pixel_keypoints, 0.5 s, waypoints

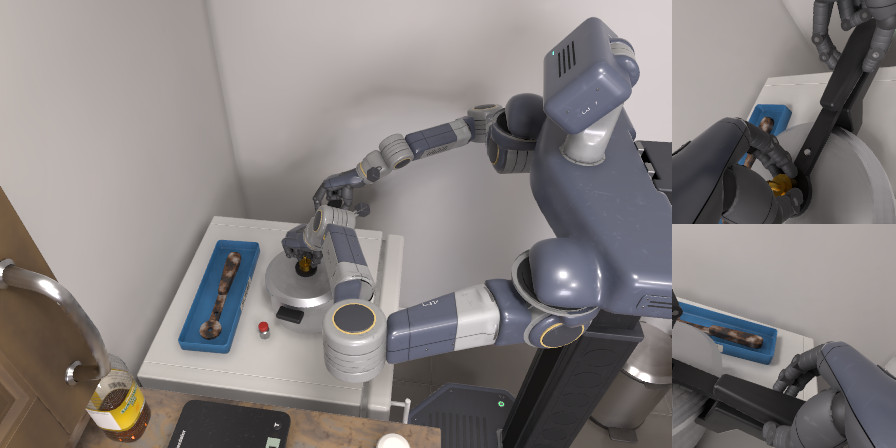R -16 -24 1323, -24 87 42, -94 -32 12, 28, tips 16 26 125, 23 68 125, 7 69 125, -10 42 56, -22 42 51. L -63 85 1200, 1 73 69, 64 52 -56, 14, tips 18 -34 123, 23 -59 124, 6 -67 125, -10 -43 56, -22 -42 51. Base. Camera 1894, -2 -73 -68

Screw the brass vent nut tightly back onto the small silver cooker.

R504421499499488500487482499t501526492i499488497m499487496r500500500l500500500 L470497500476556504470549497t491485494i499504498m500514495r500500500l500500500 B500500500
